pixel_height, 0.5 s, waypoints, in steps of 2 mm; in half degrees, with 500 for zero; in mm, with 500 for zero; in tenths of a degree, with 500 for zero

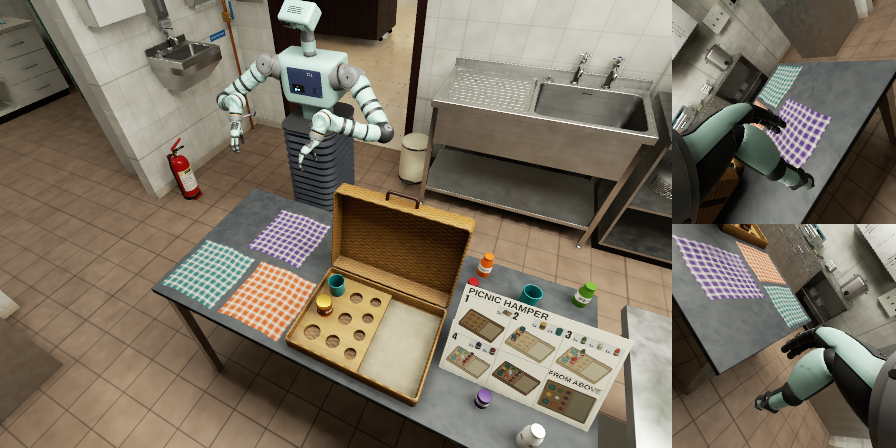R -507 914 1495, 0 100 0, -16 0 -99, 67, tips 13 -1 104, 18 79 105, 3 79 105. L -166 913 1327, 0 100 0, 69 0 72, 72, tips 13 3 104, 18 -82 106, 4 -82 105. Base. Camera 1944, -3 70 71, 100 5 0

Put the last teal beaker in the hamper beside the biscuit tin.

R239145515500500500499t500499500i500500500m500500500 L307163516501501501499t500500500i500499500m500500500 B504613501
